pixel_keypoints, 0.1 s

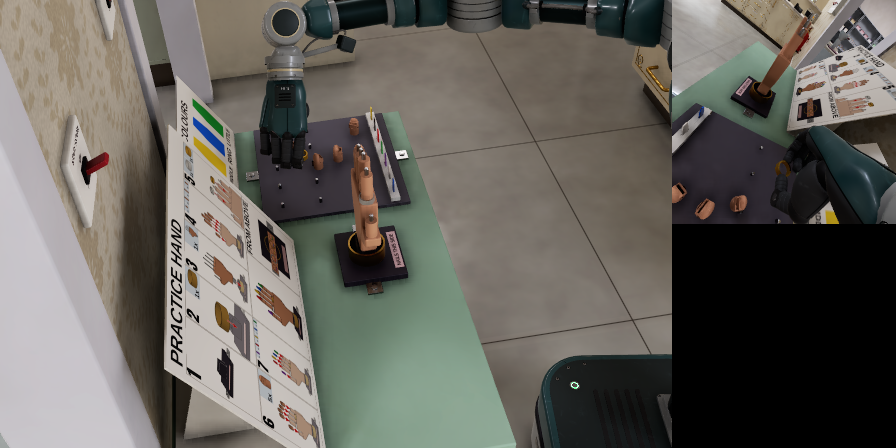R -62 -110 1345, 6 72 69, -3 70 -72, 13, tips 18 31 106, 18 63 108, 4 55 97, -12 49 88, -23 46 80. Base. Camera 905, -6 -72 -69

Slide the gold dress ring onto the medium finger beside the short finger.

R456315500463397496462408504t501507497i501492496m500507506r500506506l499505505 B500500500
